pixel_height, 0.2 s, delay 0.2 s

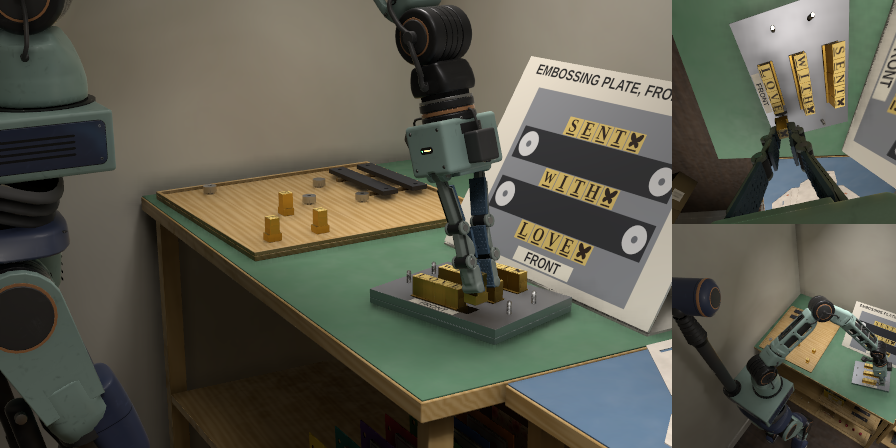R 160 427 1238, 18 96 -20, 73 1 69, 15. Base. Camera 498, 0 28 96, 100 2 0

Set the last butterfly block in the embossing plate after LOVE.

R478274068500500500485 B500500500
